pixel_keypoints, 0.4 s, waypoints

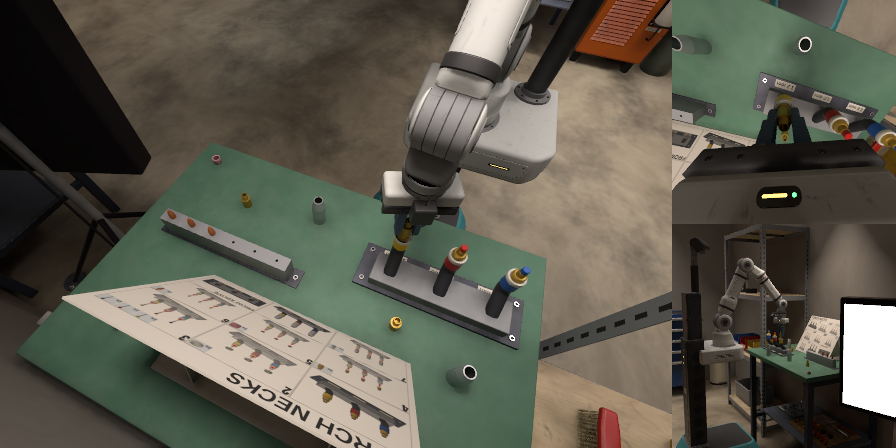R 124 5 543, -1 53 85, 100 2 -1, 20. Base. Camera 609, 1 -54 -84

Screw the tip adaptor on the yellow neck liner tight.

R586438498554499504586508492
